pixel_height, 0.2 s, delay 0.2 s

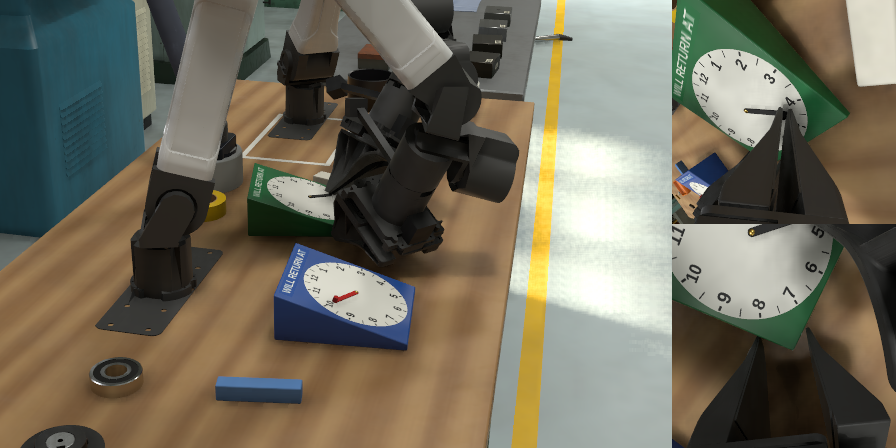R 23 475 1055, -29 87 40, 81 1 59, 36. L 4 457 1145, -48 82 -31, 75 56 34, 5. Camera 489, 1 41 91, 100 -1 0

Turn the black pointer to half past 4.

R349227014500500500499 L333184033500500500515
